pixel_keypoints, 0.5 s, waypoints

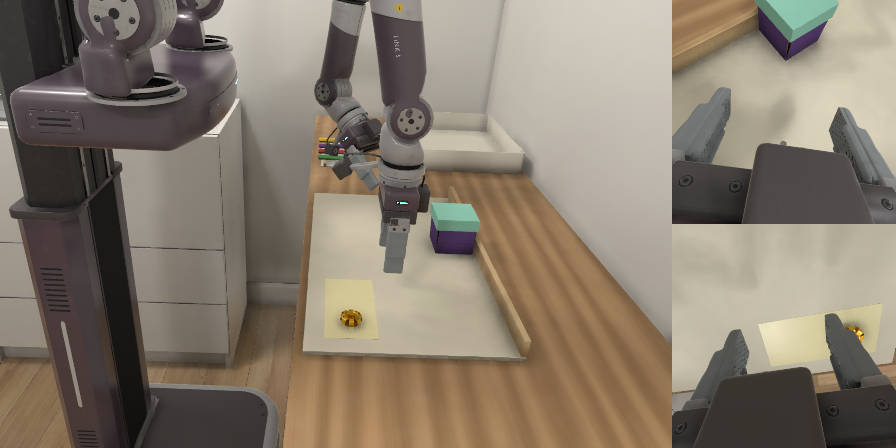R 88 44 879, -6 89 45, 1 45 -89, 73. L 110 -99 1138, 52 83 -19, -71 30 -63, 94. Base. Camera 517, 4 -89 -45

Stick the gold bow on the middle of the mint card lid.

R522495429515579432517626435 L521358499533438500569418500 B500500500
